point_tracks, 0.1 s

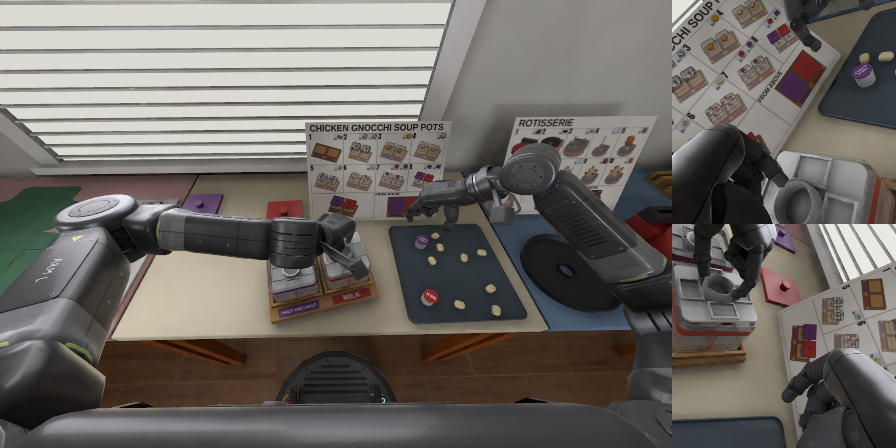R 217 0 541, 0 62 79, -87 -39 30, 39, tips 16 9 124, 15 83 126, 7 44 74, -10 40 66, -21 39 60. L 17 60 542, 7 54 84, -51 74 -43, 23, tips 15 -21 124, 14 -72 125, 6 -45 63, -10 -43 56, -22 -42 51. Base. Head -1 50. Camera 588, 0 -62 -79
0: (444.0, 185.9, 0.446)
1: (437.1, 227.8, 0.532)
2: (412.8, 218.3, 0.550)
3: (0.016, 0.009, 0.124)
4: (0.015, 0.083, 0.126)
5: (0.007, 0.044, 0.074)
6: (-0.010, 0.040, 0.066)
7: (-0.021, 0.039, 0.060)
10: (339.1, 220.5, 0.442)
11: (337.4, 254.8, 0.533)
12: (346.3, 240.7, 0.552)
13: (0.015, -0.021, 0.124)
14: (0.014, -0.072, 0.125)
15: (0.006, -0.045, 0.063)
16: (-0.010, -0.043, 0.056)
17: (-0.022, -0.042, 0.051)
base: (0.000, 0.000, 0.000)
head: (-0.010, 0.873)

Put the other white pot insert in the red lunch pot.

0: (444.0, 185.9, 0.447)
1: (437.1, 227.8, 0.532)
2: (413.0, 218.3, 0.550)
3: (0.015, 0.009, 0.124)
5: (0.007, 0.043, 0.074)
6: (-0.010, 0.040, 0.065)
7: (-0.022, 0.039, 0.059)
10: (342.3, 218.2, 0.453)
11: (339.6, 252.4, 0.543)
12: (345.3, 243.9, 0.556)
13: (0.015, -0.031, 0.122)
14: (0.016, -0.062, 0.123)
17: (-0.021, -0.041, 0.052)
